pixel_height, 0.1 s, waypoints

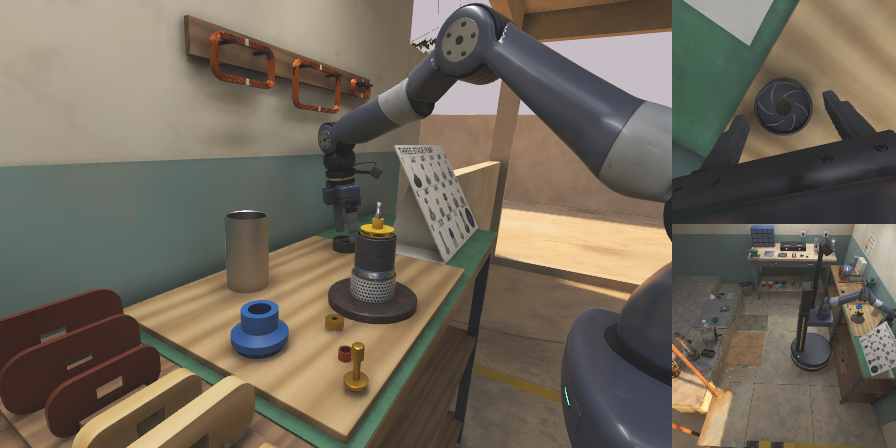R 35 225 804, 14 99 4, 32 -1 -95, 84. Base. Camera 281, 1 25 97, 100 -4 0

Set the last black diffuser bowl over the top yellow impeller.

R345234048500499500500 B500500500
